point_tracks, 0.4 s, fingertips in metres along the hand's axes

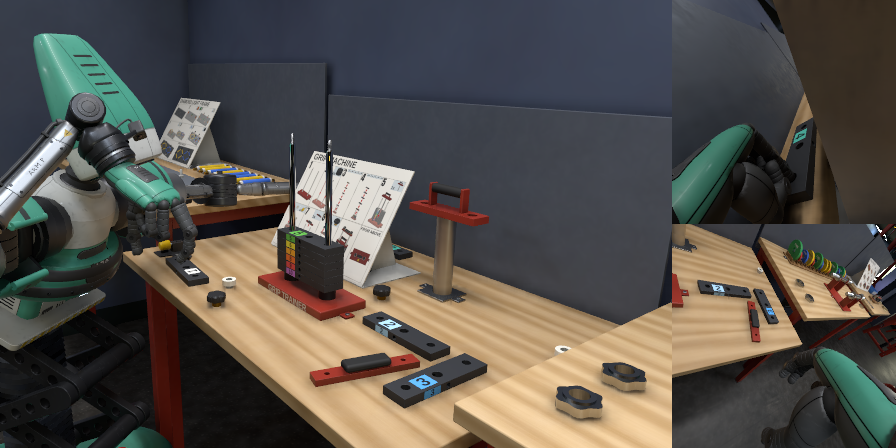R -268 39 869, -3 97 26, 96 10 -25, 64, tips 15 7 124, 23 87 126, 6 87 126, -10 40 66, -21 39 60. L 92 32 1683, 37 92 -11, -69 35 63, 0, tips 21 -44 81, 17 -48 124, 6 -44 75, -10 -40 66, -22 -39 60. Base. Camera 483, 2 -97 -25
0: (155.5, 171.0, 0.838)
1: (135.2, 245.8, 0.879)
2: (184.4, 251.7, 0.858)
3 thumb: (0.015, 0.007, 0.124)
4 index: (0.023, 0.087, 0.126)
5 middle: (0.006, 0.087, 0.126)
6 ring: (-0.010, 0.040, 0.066)
7 little: (-0.021, 0.039, 0.060)
10: (351.2, 196.7, 1.697)
11: (363.8, 235.1, 1.689)
12: (368.7, 232.8, 1.677)
13 thumb: (0.021, -0.044, 0.081)
14 index: (0.017, -0.048, 0.124)
15 middle: (0.006, -0.044, 0.075)
16 ring: (-0.010, -0.040, 0.066)
17 little: (-0.022, -0.039, 0.060)
base: (0.000, 0.000, 0.000)

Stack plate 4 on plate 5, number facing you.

0: (155.5, 171.0, 0.838)
1: (135.2, 245.9, 0.879)
2: (184.4, 251.8, 0.858)
6 ring: (-0.010, 0.040, 0.065)
10: (351.5, 199.3, 1.699)
11: (363.7, 237.8, 1.691)
12: (368.6, 235.5, 1.679)
13 thumb: (0.022, -0.044, 0.081)
14 index: (0.017, -0.049, 0.124)
15 middle: (0.006, -0.043, 0.075)
